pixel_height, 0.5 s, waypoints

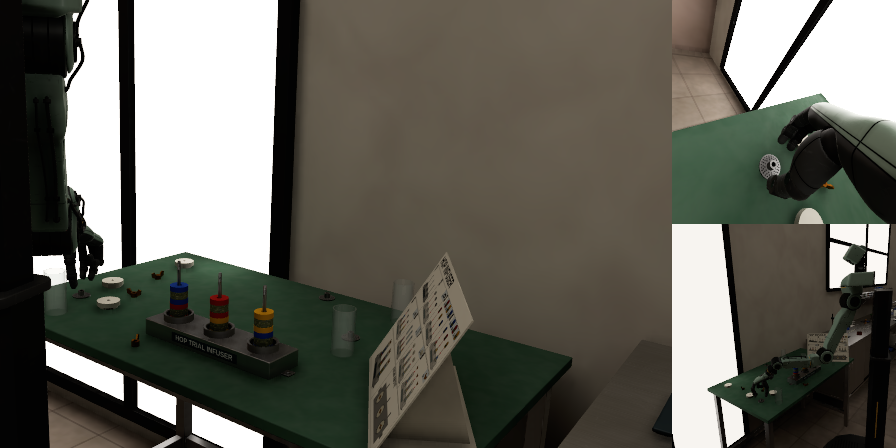R -651 607 1833, 0 100 0, 12 0 99, 55, tips 19 19 149, 31 93 150, 8 93 150, -13 48 79. Base. Camera 660, 1 23 97, 100 -5 0

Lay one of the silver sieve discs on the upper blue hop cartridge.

R080284030500500500484t501508500i500491500m500490500r500500500 B499500500
